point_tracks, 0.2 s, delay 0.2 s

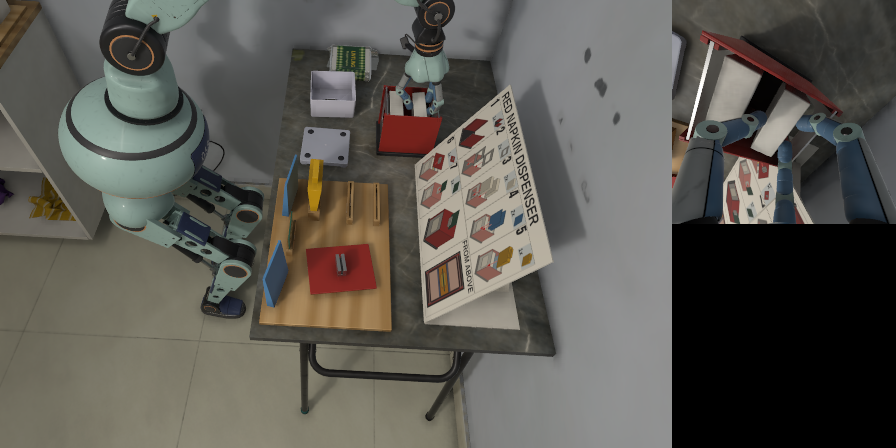R 208 -286 1154, 7 58 81, 100 -2 -8, 36, tips 0 -31 147, 20 13 146, -20 13 146. Base. Camera 901, 4 -57 -82
0: (426.5, 59.6, 1.057)
1: (410.6, 103.1, 1.156)
2: (434.5, 102.1, 1.152)
3: (0.000, -0.031, 0.147)
4: (0.020, 0.013, 0.146)
5: (-0.020, 0.013, 0.146)
base: (0.000, 0.000, 0.000)

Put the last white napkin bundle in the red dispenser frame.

0: (426.5, 59.8, 1.057)
1: (408.5, 103.2, 1.157)
2: (436.6, 102.2, 1.152)
3: (0.000, -0.036, 0.147)
4: (0.024, 0.015, 0.146)
5: (-0.024, 0.015, 0.146)
